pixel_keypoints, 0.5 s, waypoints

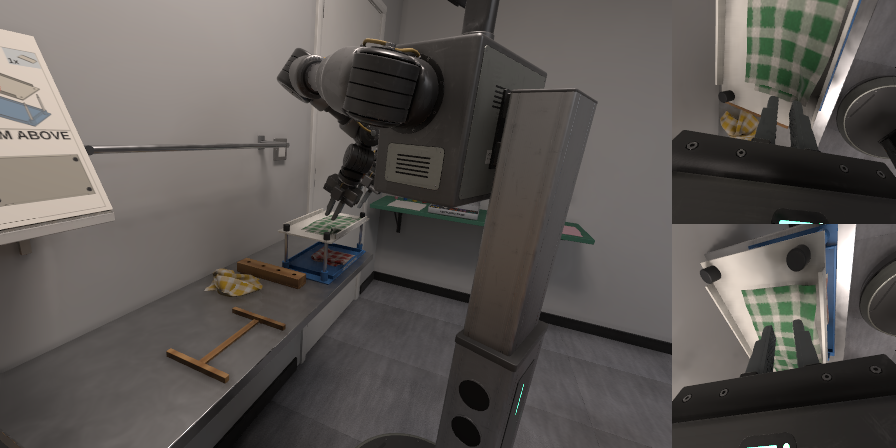R 79 -81 1265, -49 82 29, 79 56 -24, 23. L -14 -31 1067, -38 76 53, 79 56 -24, 16. Base. Camera 487, 7 -96 -28

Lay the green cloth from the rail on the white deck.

R528410487511451484520458482 L498418484494473478484466481 B500500500
